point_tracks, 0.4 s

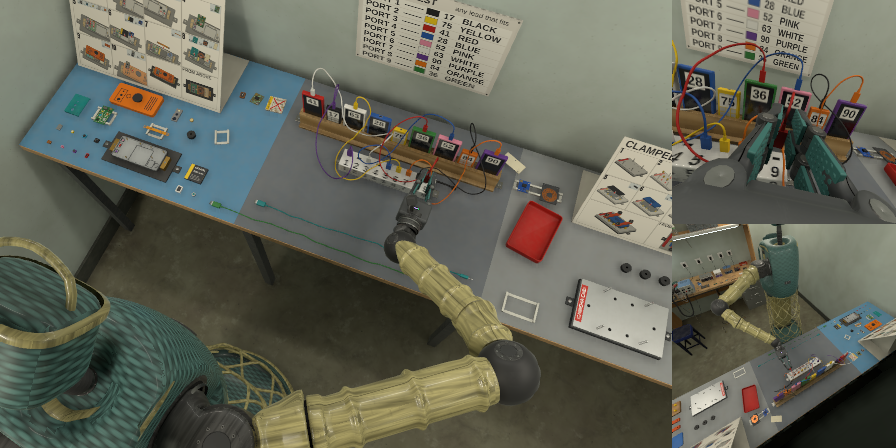R 257 -125 1456, 38 -81 45, 92 39 -8, 15. Base. Camera 2242, 0 -38 -93
0: (412.3, 212.8, 1.402)
1: (419.8, 176.5, 1.457)
2: (431.3, 181.2, 1.455)
base: (0.000, 0.000, 0.000)

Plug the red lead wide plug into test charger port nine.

0: (415.3, 209.6, 1.454)
1: (425.5, 173.7, 1.497)
2: (432.0, 176.0, 1.494)
